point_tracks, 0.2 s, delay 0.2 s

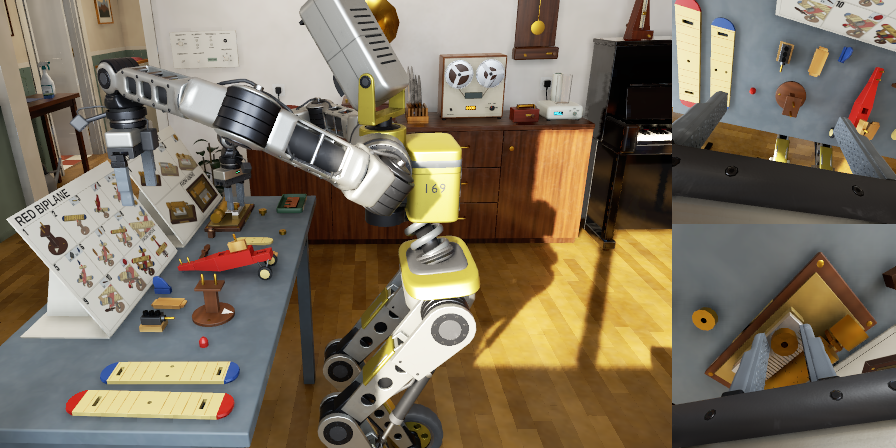R -311 -62 1676, 3 93 37, -58 31 -75, 33. L -373 -67 1030, 3 93 37, 3 -37 93, 110. Base. Camera 612, -3 -93 -37
0: (230.8, 165.6, 1.632)
1: (240.8, 200.7, 1.696)
2: (228.4, 205.6, 1.656)
10: (128.0, 125.3, 0.986)
11: (150.7, 178.0, 1.090)
12: (125.6, 199.3, 0.970)
base: (0.000, 0.000, 0.000)

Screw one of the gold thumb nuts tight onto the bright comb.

0: (230.7, 165.6, 1.632)
1: (237.0, 201.4, 1.690)
2: (232.3, 204.9, 1.662)
10: (128.0, 125.2, 0.986)
11: (150.7, 178.0, 1.091)
12: (125.6, 199.3, 0.970)
